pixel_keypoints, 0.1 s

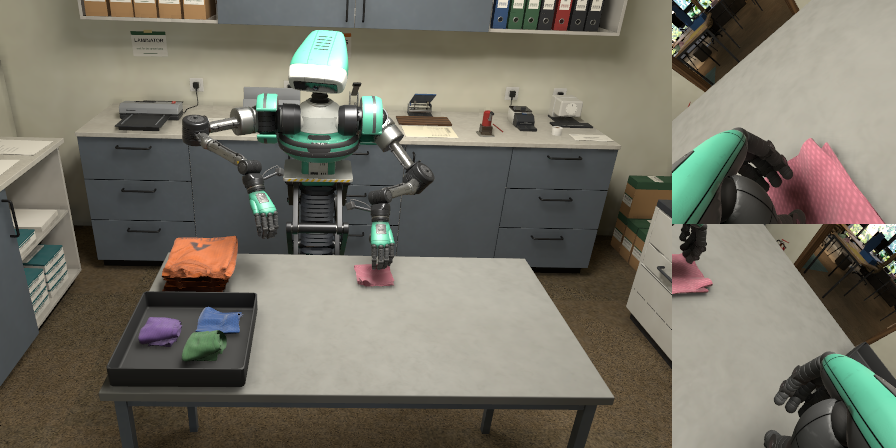R -224 25 1904, -3 90 43, 52 39 -76, 26, tips 15 27 124, 21 67 125, 4 68 125, -13 68 122, -27 70 110. L 131 130 1924, -4 90 44, -5 -44 89, 32, tips 15 -23 125, 21 -70 125, 4 -70 125, -13 -70 122, -28 -73 109. Base. Camera 1012, 3 -90 -44

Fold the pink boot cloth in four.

R431460500430507498434513502t500500500i500500500m500499500r500500500l500500500 L539505508536545507537555512t500496500i500501500m500501500r500500500l500501500
